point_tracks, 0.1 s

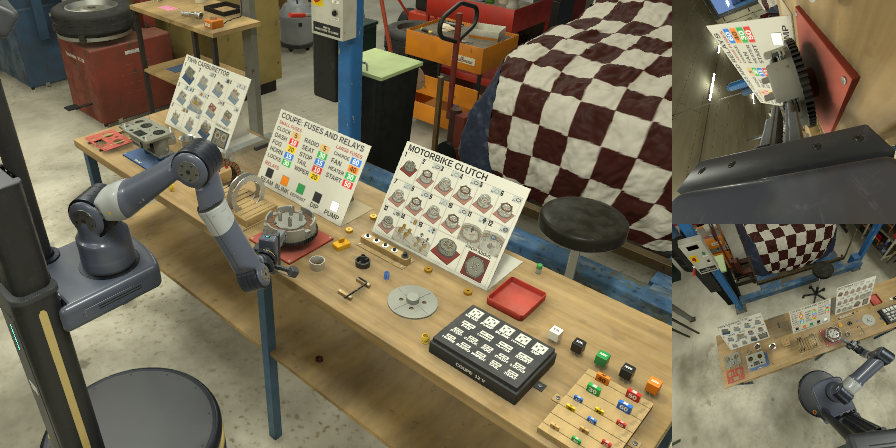R -159 35 1822, 24 -47 85, -2 87 48, 7. Base. Camera 1099, 0 -84 -55
0: (266.0, 256.1, 1.720)
1: (279.9, 230.9, 1.816)
2: (280.1, 238.9, 1.829)
base: (0.000, 0.000, 0.000)

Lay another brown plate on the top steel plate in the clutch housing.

0: (263.4, 247.4, 1.701)
1: (277.3, 223.3, 1.799)
2: (277.7, 232.5, 1.812)
